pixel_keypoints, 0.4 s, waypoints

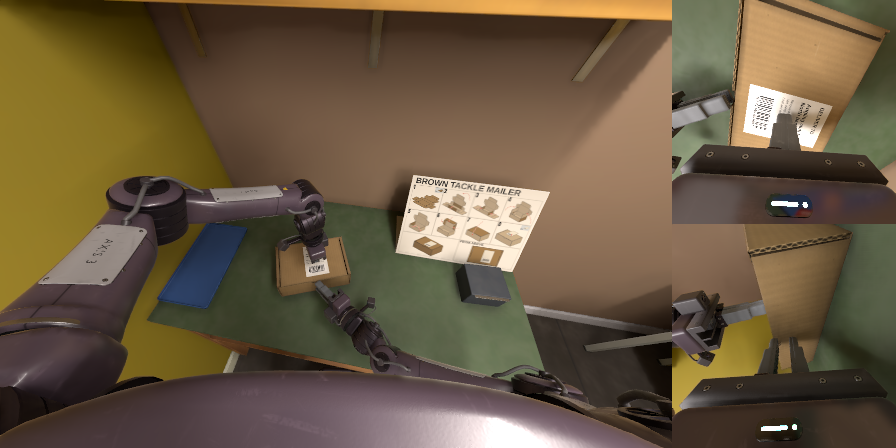R -52 203 718, -65 -48 59, 4 76 65, 15. L -70 116 757, 0 61 79, -36 -74 57, 0. Base. Head 2 52. Camera 759, 0 -61 -79

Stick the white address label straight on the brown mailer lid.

R508631501482586497483597506 L478538466479561474481572465 B500500500 E500500
